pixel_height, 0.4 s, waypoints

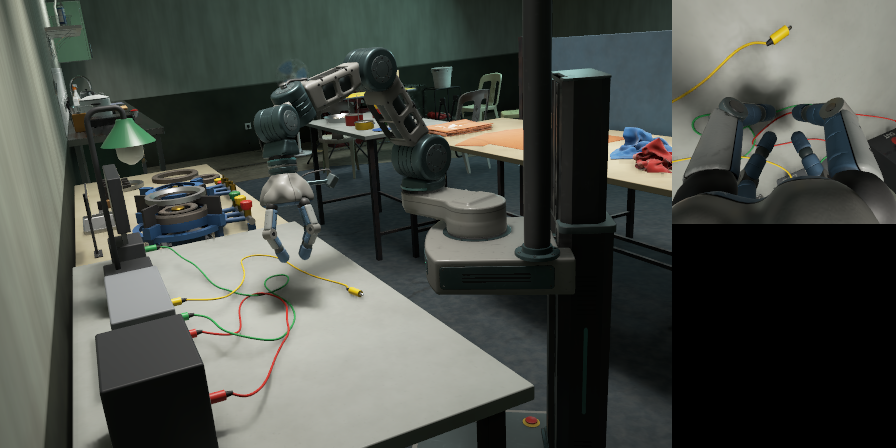R -125 396 1153, 3 96 -26, -60 -19 -78, 38, tips 0 -29 157, 28 0 157, 0 28 157, -28 0 157. Base. Camera 502, -3 29 96, 100 10 0

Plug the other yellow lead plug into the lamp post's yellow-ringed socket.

R322251095478452491501t500500500i499500500m500500500r500500500 B500500500
